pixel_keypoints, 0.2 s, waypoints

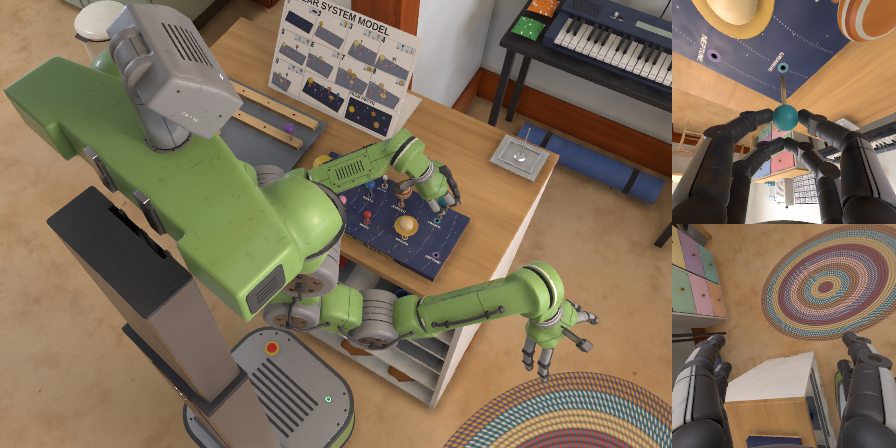R 437 230 1229, 45 49 75, -67 74 -8, 126, tips 18 -74 147, 18 74 147, -18 74 147, -18 -74 147. L 272 -62 1520, 52 36 77, -8 -88 47, 23, tips 19 21 146, 18 -19 146, -18 -4 145, -18 6 145. Base. Camera 2260, -3 -52 -85

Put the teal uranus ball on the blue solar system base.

R710640500746633500698717500 L587430502607453499609469504t500479491i500531485m500527483r500472482 B500500500
